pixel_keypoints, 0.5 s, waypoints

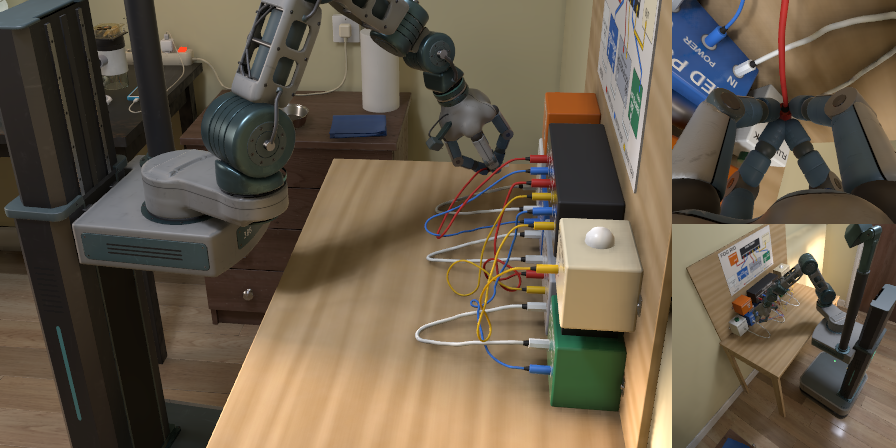R 292 -117 1594, 51 68 52, -9 -56 82, 6, tips 0 -16 157, 19 0 158, 0 9 154, -8 0 153. Base. Camera 1551, -5 -88 -47

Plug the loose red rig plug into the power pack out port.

R610313492649386485651375479t500528482i458500468m500467474r531500475 B500500500
